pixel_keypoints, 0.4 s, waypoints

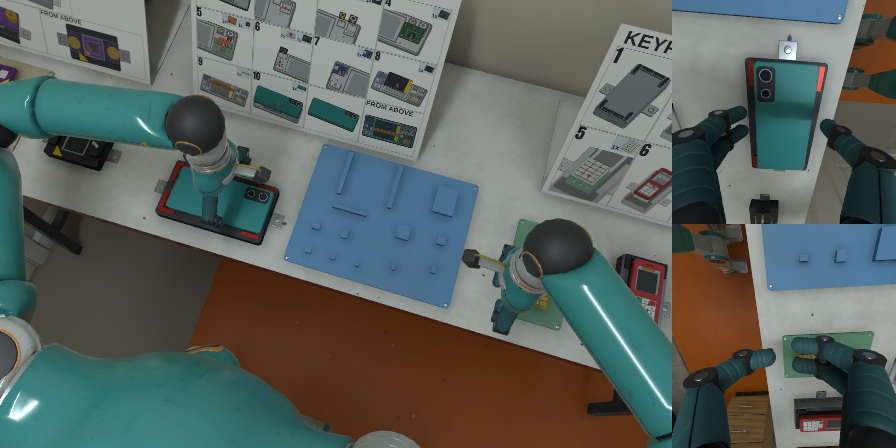R 244 105 864, 1 32 95, 30 -91 31, 15, tips 0 -17 130, 12 15 131, -12 15 131. L -175 -48 950, -1 32 95, -28 91 -31, 81, tips 0 50 146, 12 -48 146, -12 -49 147. Base. Camera 1794, -1 -33 -94

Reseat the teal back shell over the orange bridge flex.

R688576500661624499666586501t500500500i500501500m500500500 L384423531385508529406423528t500500500i500500500m500500500 B500500500
